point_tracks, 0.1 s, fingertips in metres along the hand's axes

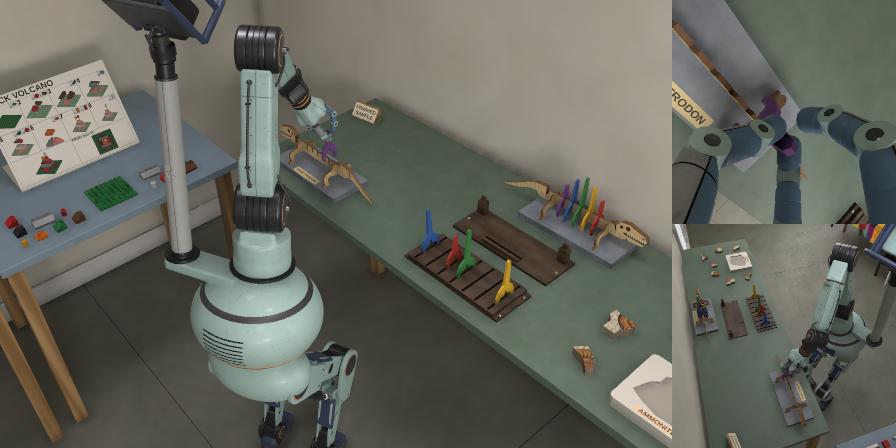R -24 -265 2103, 46 49 74, 84 4 -54, 9, tips 0 -7 146, 16 10 147, -8 9 145. Base. Camera 1282, -5 -77 -64
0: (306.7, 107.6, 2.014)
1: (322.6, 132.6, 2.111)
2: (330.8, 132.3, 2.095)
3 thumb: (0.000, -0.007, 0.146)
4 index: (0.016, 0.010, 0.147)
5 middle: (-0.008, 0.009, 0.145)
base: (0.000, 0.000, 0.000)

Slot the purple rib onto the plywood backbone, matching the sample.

0: (307.2, 113.0, 2.025)
1: (324.1, 137.4, 2.120)
2: (329.7, 137.3, 2.110)
3 thumb: (0.000, 0.000, 0.143)
4 index: (0.016, 0.009, 0.146)
5 middle: (-0.004, 0.002, 0.142)
